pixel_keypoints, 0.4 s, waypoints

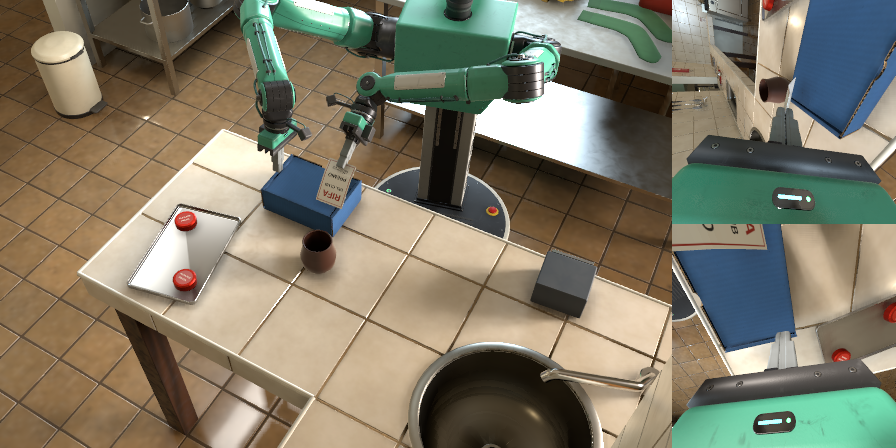R -150 -148 1797, -5 74 67, -49 56 -67, 0. L 16 -154 1779, -38 92 -7, 29 19 94, 0. Base. Camera 1404, -2 -66 -75

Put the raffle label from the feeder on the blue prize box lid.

R441354500 L495336512477399510476397514 B500500500
